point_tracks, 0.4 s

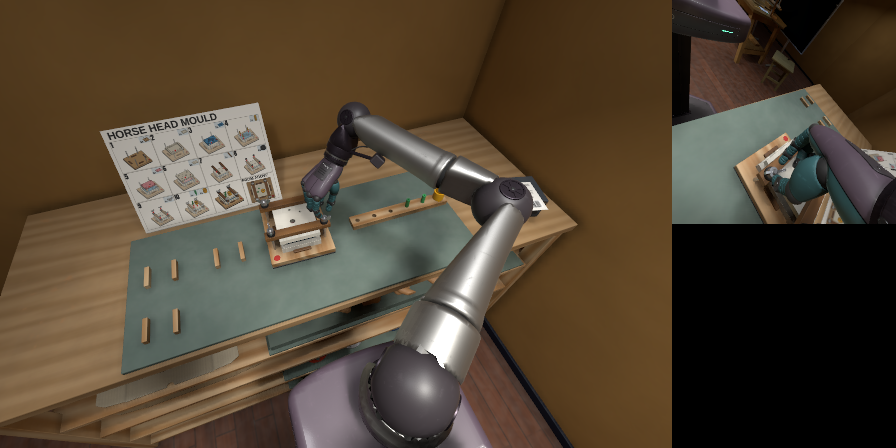R -31 -34 794, 0 62 79, -72 54 -43, 7, tips 15 31 124, 16 62 126, 7 44 74, -10 40 66, -21 39 59. Base. Camera 751, 0 -62 -78
0: (321.3, 175.4, 0.700)
1: (326.9, 207.1, 0.800)
2: (319.0, 212.7, 0.788)
3: (0.015, 0.031, 0.124)
4: (0.016, 0.062, 0.126)
5: (0.007, 0.044, 0.074)
6: (-0.010, 0.040, 0.066)
7: (-0.021, 0.039, 0.059)
base: (0.000, 0.000, 0.000)

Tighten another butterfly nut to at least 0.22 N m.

0: (321.4, 176.9, 0.704)
1: (326.8, 208.2, 0.804)
2: (319.1, 213.8, 0.792)
4: (0.016, 0.063, 0.126)
6: (-0.010, 0.041, 0.065)
